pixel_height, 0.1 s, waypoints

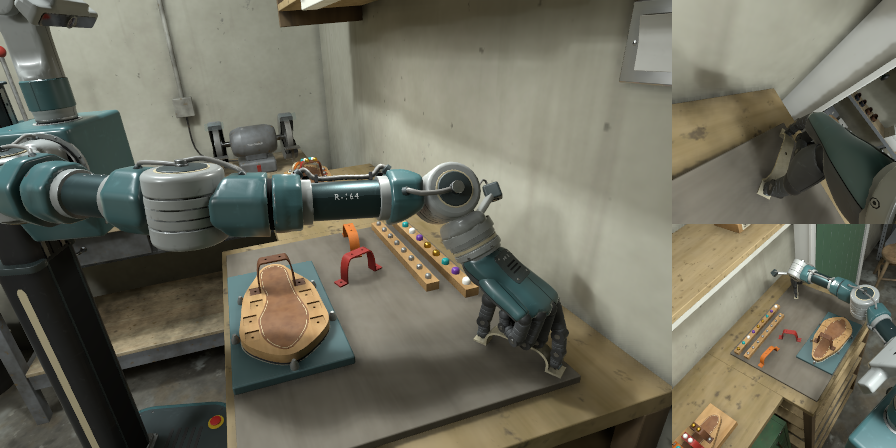R 209 385 422, 1 100 0, 72 -1 -69, 53, tips 15 0 125, 16 93 126, 6 43 66, -10 41 59, -21 40 54. Base. Camera 415, -3 41 91, 100 8 0

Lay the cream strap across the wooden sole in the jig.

R516343029500501500485t500507501i500493501m500500497r500501499l500500498 B500499500
